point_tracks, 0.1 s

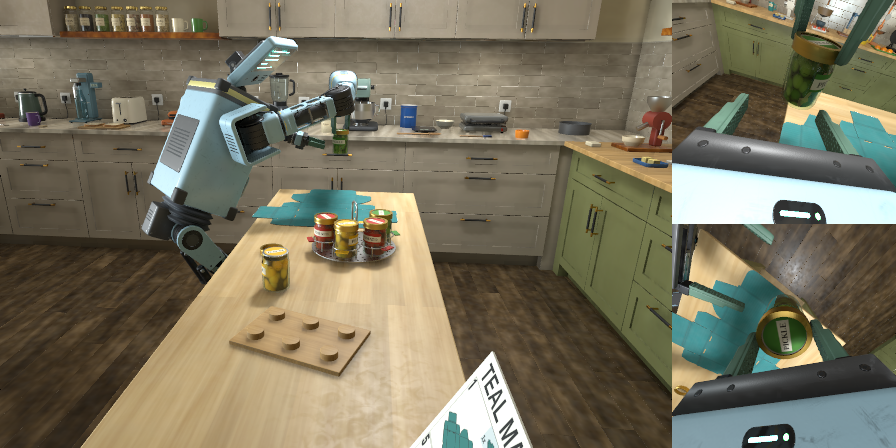R 20 -409 2074, -1 95 32, 70 -22 68, 71. L -61 -354 2122, 96 25 11, 2 33 -95, 94. Base. Camera 553, 1 -95 -32
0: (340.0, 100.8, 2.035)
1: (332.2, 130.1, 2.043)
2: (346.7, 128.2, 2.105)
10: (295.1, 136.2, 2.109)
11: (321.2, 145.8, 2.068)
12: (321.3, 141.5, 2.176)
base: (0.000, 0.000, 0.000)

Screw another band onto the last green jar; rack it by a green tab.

0: (337.0, 100.3, 2.042)
1: (331.3, 129.5, 2.051)
2: (341.8, 127.7, 2.110)
10: (301.6, 137.4, 2.094)
11: (327.6, 147.3, 2.051)
12: (328.0, 142.9, 2.159)
